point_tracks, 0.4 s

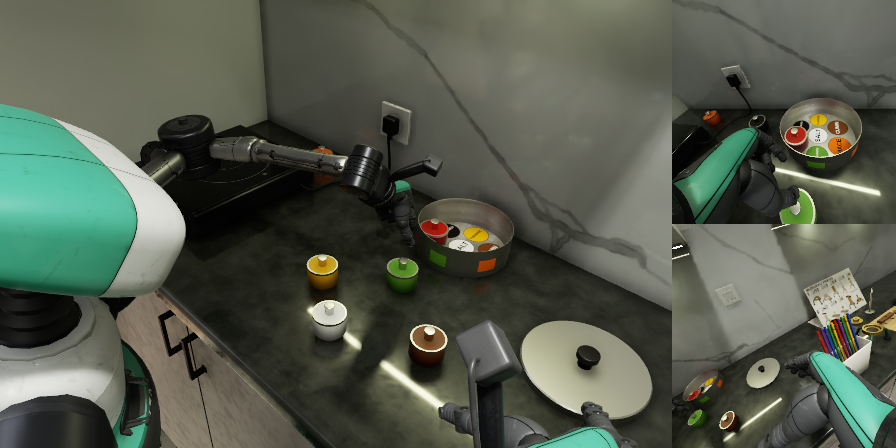R 154 158 441, -3 2 100, 100 5 3, 96, tips 15 -12 123, 21 106 124, 4 106 125, -13 107 122, -28 104 102. L 137 14 979, 34 80 49, -18 57 -80, 22, tips 15 -21 124, 15 -73 125, 7 -43 74, -9 -40 66, -21 -39 60. Base. Camera 1552, 1 -82 -58
0: (597.7, 483.5, 0.321)
1: (452.0, 413.2, 0.439)
2: (591.6, 418.4, 0.442)
3: (0.015, -0.012, 0.123)
4: (0.021, 0.106, 0.124)
5: (0.004, 0.106, 0.125)
6: (-0.013, 0.107, 0.122)
7: (-0.028, 0.104, 0.102)
10: (391.0, 175.3, 0.920)
11: (409.0, 237.7, 0.962)
12: (410.5, 224.2, 0.996)
13: (0.015, -0.021, 0.124)
14: (0.015, -0.073, 0.125)
15: (0.007, -0.043, 0.074)
16: (-0.009, -0.040, 0.066)
17: (-0.021, -0.039, 0.060)
base: (0.000, 0.000, 0.000)

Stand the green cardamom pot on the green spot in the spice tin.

0: (597.4, 483.3, 0.321)
1: (451.9, 413.0, 0.439)
2: (591.5, 418.3, 0.442)
10: (387.3, 190.4, 0.906)
11: (400.1, 254.3, 0.950)
12: (402.9, 240.2, 0.984)
13: (0.015, -0.020, 0.124)
16: (-0.010, -0.040, 0.066)
17: (-0.021, -0.039, 0.059)
